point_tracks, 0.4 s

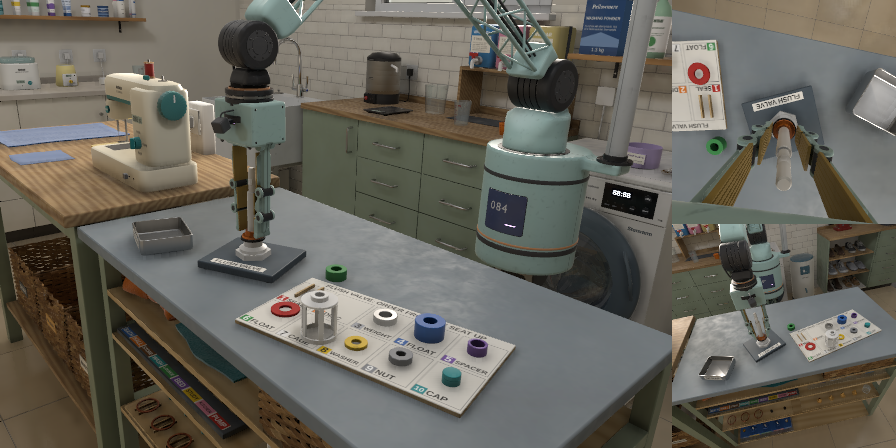R -167 -6 1158, -2 94 34, -70 -26 67, 46. Camera 477, 3 -94 -33
0: (250.1, 161.6, 1.117)
1: (261.8, 224.4, 1.136)
2: (241.8, 216.1, 1.180)

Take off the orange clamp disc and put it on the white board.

0: (250.8, 162.1, 1.118)
1: (257.8, 223.1, 1.146)
2: (246.0, 218.0, 1.172)
